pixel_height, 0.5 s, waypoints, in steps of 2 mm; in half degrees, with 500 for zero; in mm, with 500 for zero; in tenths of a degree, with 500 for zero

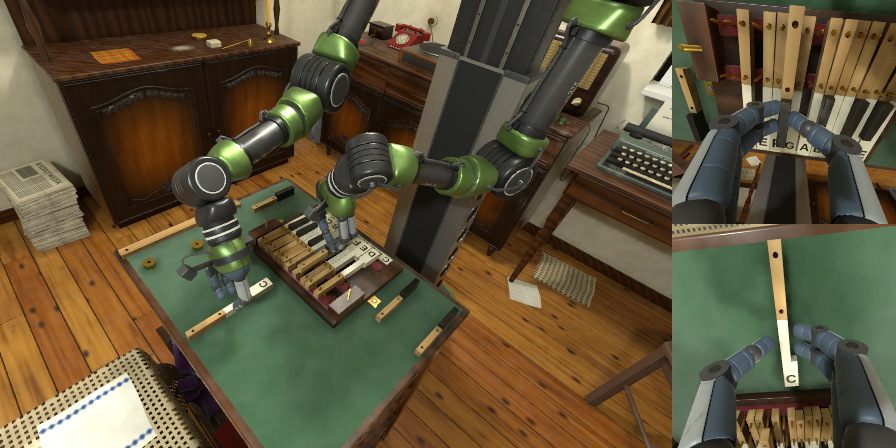R -138 573 411, -4 100 -4, -71 0 71, 21, tips 0 -19 145, 12 18 147, -12 18 147. L 54 533 546, 6 100 -5, -70 8 71, 6, tips 0 12 144, 12 -11 146, -12 -11 146. Base. Camera 1397, 7 66 75, 99 -11 0

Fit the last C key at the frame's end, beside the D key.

R231303401500500500499t500500500i500500500m500500500 L331246423500500500494t500474486i500525487m500523488 B500500500
